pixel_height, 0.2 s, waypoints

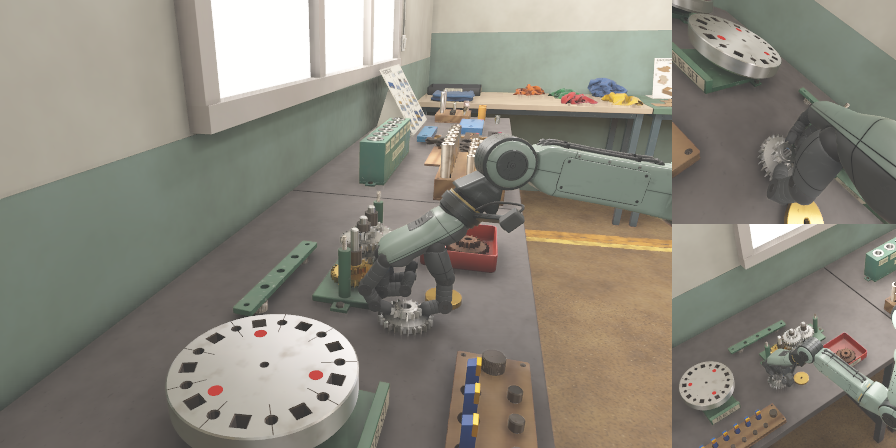R 99 386 607, -3 100 -9, -100 -3 6, 22, tips 22 27 128, 23 84 130, 8 53 85, -13 48 76. Base. Camera 395, 0 37 93, 100 1 0

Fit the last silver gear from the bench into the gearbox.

R404314009500500500485t502519494i503480492m500500496r500500497 B500500500
